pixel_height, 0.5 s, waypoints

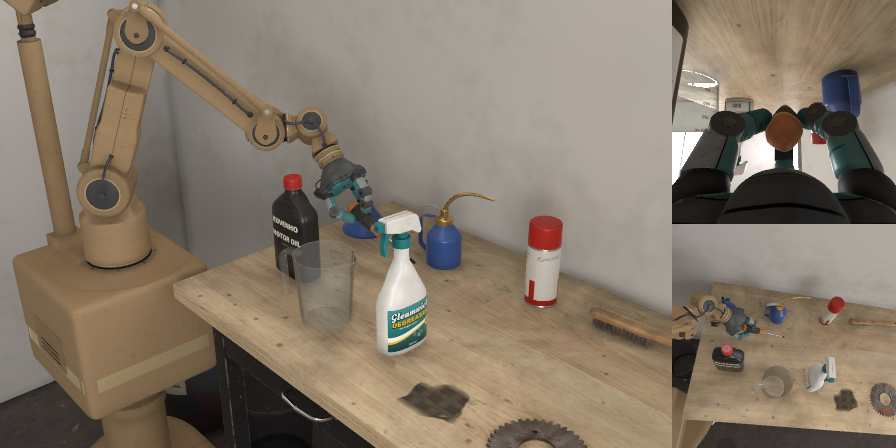R 23 760 1688, 46 72 -52, 89 -35 29, 28, tips 0 -25 118, 23 13 119, -19 11 118. Camera 888, -2 42 91, 100 4 0

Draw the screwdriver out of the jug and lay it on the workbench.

R359228082500500500485t501511493i487486489m506496496
